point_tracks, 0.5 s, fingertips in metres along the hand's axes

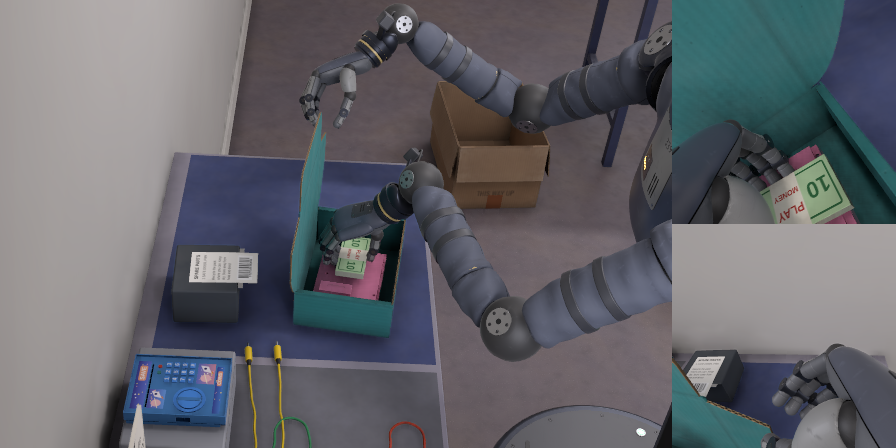R -17 -189 1831, -14 99 -9, -99 -13 8, 25, tips 15 27 124, 21 66 125, 4 66 125, -12 67 122, -27 69 109. L 26 49 1817, -6 72 69, 99 15 -6, 45, tips 13 -12 124, 21 -71 125, 4 -72 126, -13 -72 122, -28 -84 110. Base. Camera 1249, 5 -77 -64
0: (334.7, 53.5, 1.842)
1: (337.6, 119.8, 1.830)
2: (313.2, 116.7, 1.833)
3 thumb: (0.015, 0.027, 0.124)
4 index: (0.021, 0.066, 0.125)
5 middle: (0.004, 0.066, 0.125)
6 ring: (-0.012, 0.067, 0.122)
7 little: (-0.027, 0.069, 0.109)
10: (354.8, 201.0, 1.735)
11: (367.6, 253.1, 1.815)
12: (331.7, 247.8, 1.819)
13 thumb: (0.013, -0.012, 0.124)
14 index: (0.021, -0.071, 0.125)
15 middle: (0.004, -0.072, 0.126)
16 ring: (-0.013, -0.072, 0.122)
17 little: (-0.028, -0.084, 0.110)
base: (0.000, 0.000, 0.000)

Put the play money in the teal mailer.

0: (335.0, 53.4, 1.842)
1: (337.8, 119.7, 1.830)
2: (313.5, 116.6, 1.833)
4 index: (0.021, 0.067, 0.125)
5 middle: (0.004, 0.067, 0.125)
10: (354.1, 207.0, 1.743)
11: (368.0, 258.8, 1.824)
12: (330.0, 253.0, 1.828)
13 thumb: (0.013, -0.009, 0.125)
14 index: (0.021, -0.073, 0.126)
15 middle: (0.004, -0.075, 0.126)
16 ring: (-0.013, -0.074, 0.122)
17 little: (-0.028, -0.086, 0.110)
